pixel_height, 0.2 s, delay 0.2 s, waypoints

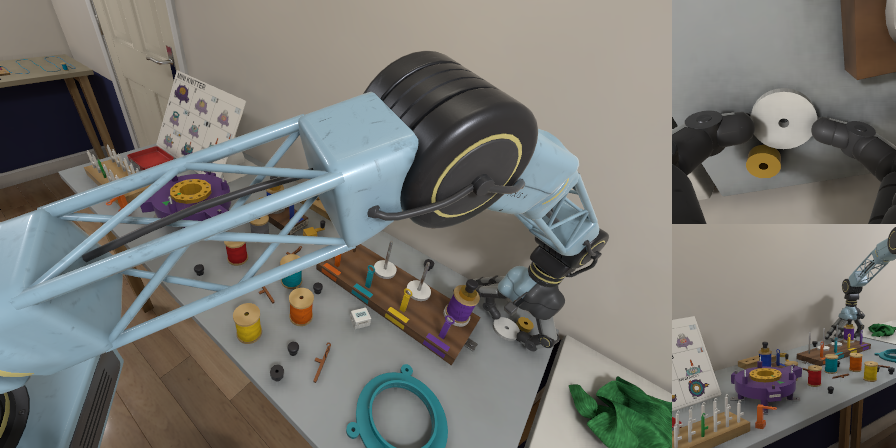R 447 635 442, 0 100 0, -55 0 84, 46, tips 0 -36 158, 30 125 157, 0 33 161, -30 125 157. Base. Camera 645, 5 63 78, 100 -8 0

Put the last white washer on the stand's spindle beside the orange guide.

R506326012500500500484t500503500i500489509m500493498r500489509 B500500500
